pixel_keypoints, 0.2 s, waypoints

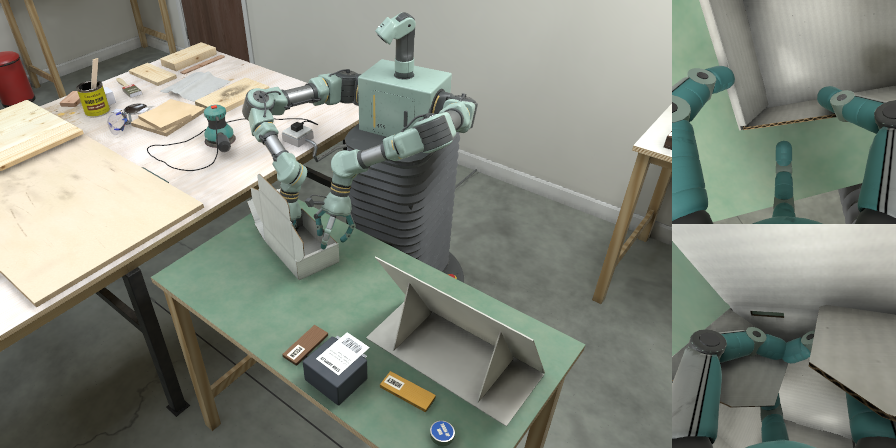R -176 54 1938, -17 89 43, 99 16 4, 3, tips 0 -6 128, 2 5 128, -13 -13 132. L -18 44 1835, -19 91 37, -75 -38 55, 79, tips 0 42 144, 56 -23 147, -36 -21 144. Base. Camera 1236, -4 -79 -62

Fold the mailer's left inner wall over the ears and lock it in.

R451475501441523501450525501t500510492i487489486m535500471 L502462512486509509507522517t500501500i468509495m500500500 B500500500
